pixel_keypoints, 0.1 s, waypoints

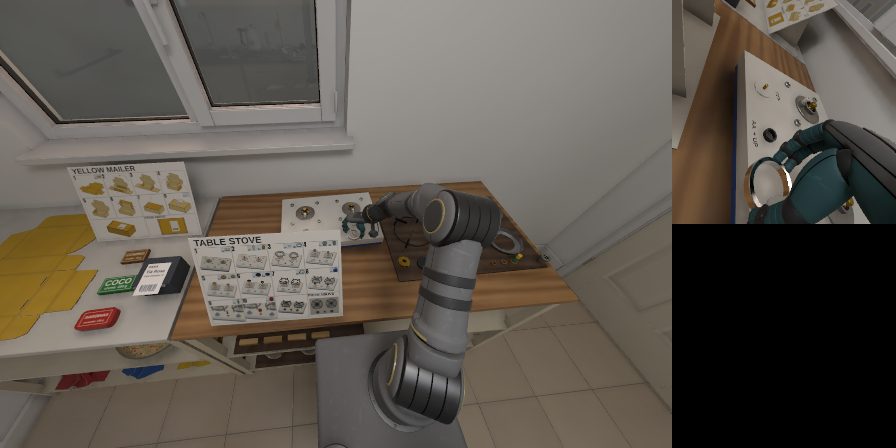R 63 31 833, -1 65 76, -84 -41 34, 45, tips 13 6 104, 20 64 105, 6 63 106. Base. Head -6 49. Camera 753, 0 -66 -75

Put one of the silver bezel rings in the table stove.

R472468528480504535468501514t501512500i499494499m500494499 B500501500 E497497
